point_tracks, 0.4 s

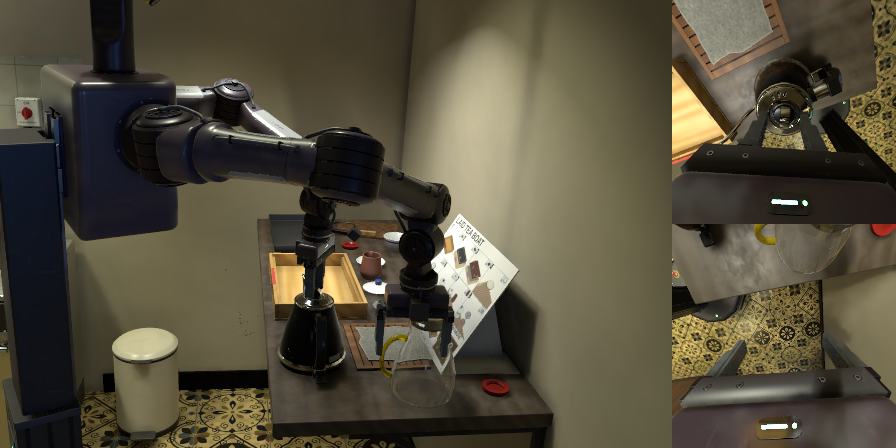R 140 232 1212, -5 95 31, 100 4 6, 110. L -50 147 1493, -6 95 31, -34 27 -90, 46. Base. Camera 1640, 6 -95 -31
0: (416.3, 288.2, 1.175)
1: (375.8, 346.6, 1.208)
2: (444.8, 348.2, 1.216)
10: (315.8, 237.6, 1.456)
11: (307.8, 292.2, 1.463)
12: (318.5, 281.8, 1.522)
base: (0.000, 0.000, 0.000)

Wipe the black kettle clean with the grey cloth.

0: (418.2, 269.9, 1.164)
1: (377.3, 329.3, 1.197)
2: (446.9, 331.0, 1.205)
10: (316.1, 226.2, 1.447)
11: (308.1, 281.2, 1.454)
12: (318.9, 271.2, 1.514)
